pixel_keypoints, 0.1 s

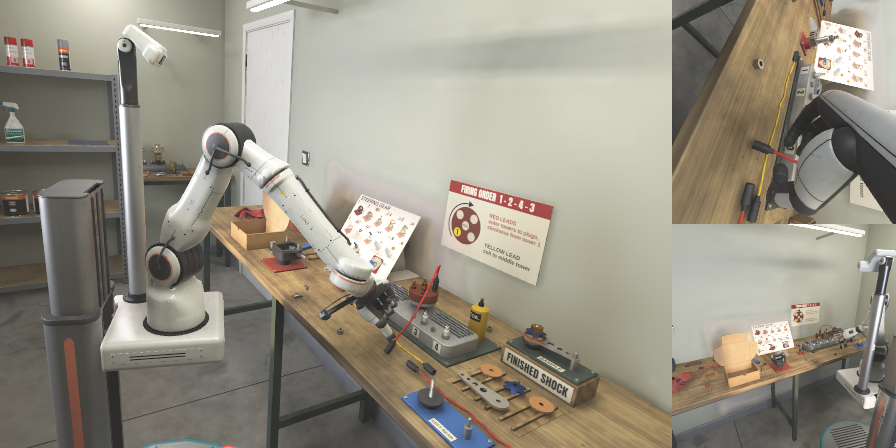R 145 299 1189, 56 79 25, -13 -21 97, 17, tips 24 40 155, 24 94 157, 9 62 105, -14 57 94, -30 55 85. Base. Camera 681, 8 -96 -27

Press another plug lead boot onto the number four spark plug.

R530615508554670504550659511i500500500m500500500r500501500l500501499 B500500500
